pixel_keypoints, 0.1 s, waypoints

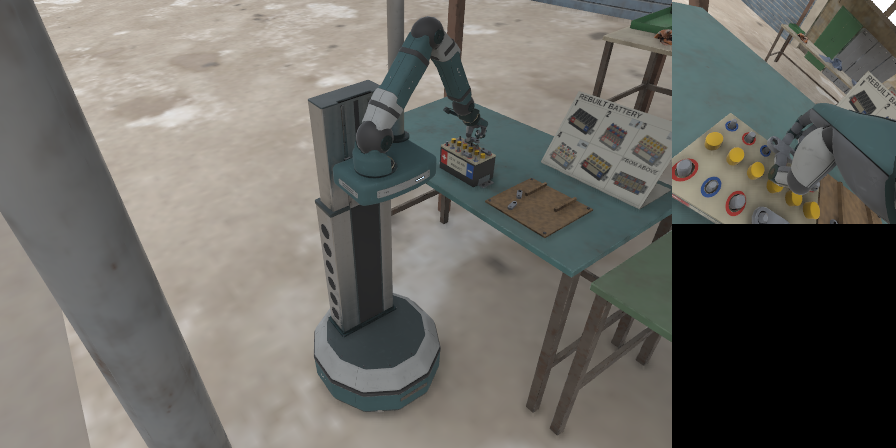R 549 -324 1903, 4 74 67, 84 -38 37, 6, tips 18 31 106, 18 61 108, 6 44 65. Base. Camera 1919, -9 -79 -61

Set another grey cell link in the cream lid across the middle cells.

R641337500635379501638376499t500501499i501496498m500500500 B499500500
